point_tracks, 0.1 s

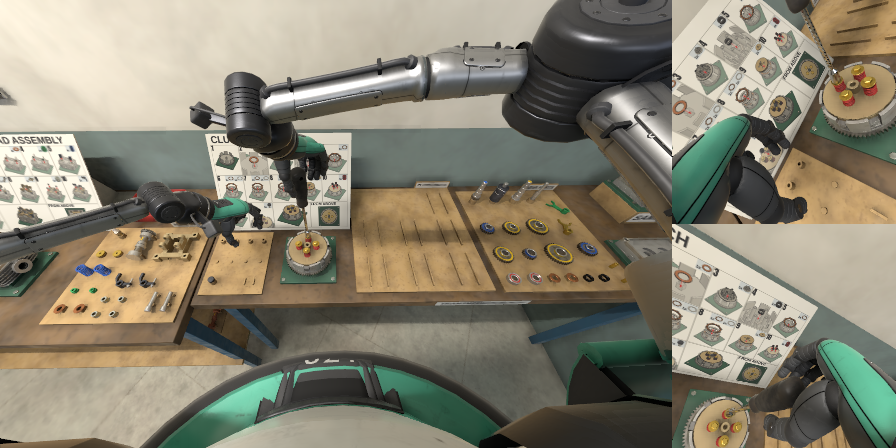R -78 -89 481, 2 63 78, 34 -73 59, 46, tips 15 16 124, 21 78 126, 4 77 126, -12 78 122, -28 80 109. L -239 25 599, 1 64 77, -56 64 -53, 60, tips 15 -9 124, 23 -84 126, 6 -84 125, -10 -41 66, -21 -39 59. Base. Head -3 51. Camera 596, 0 -62 -78
0: (288.4, 127.7, 0.388)
1: (291.4, 191.4, 0.461)
2: (305.0, 172.1, 0.500)
3: (0.015, 0.016, 0.124)
4: (0.021, 0.078, 0.126)
5: (0.004, 0.077, 0.126)
6: (-0.012, 0.078, 0.122)
7: (-0.028, 0.080, 0.109)
10: (229.1, 200.1, 0.506)
11: (233.8, 242.5, 0.578)
12: (256.8, 222.6, 0.620)
13: (0.015, -0.009, 0.124)
14: (0.023, -0.084, 0.126)
15: (0.006, -0.084, 0.125)
16: (-0.010, -0.041, 0.066)
17: (-0.021, -0.039, 0.059)
base: (0.000, 0.000, 0.000)
head: (-0.051, 0.888)

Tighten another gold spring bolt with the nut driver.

0: (288.8, 128.7, 0.388)
1: (299.5, 192.6, 0.461)
2: (297.4, 172.5, 0.502)
10: (229.1, 200.0, 0.506)
11: (233.8, 242.4, 0.578)
12: (256.8, 222.5, 0.620)
16: (-0.010, -0.040, 0.066)
head: (-0.053, 0.886)
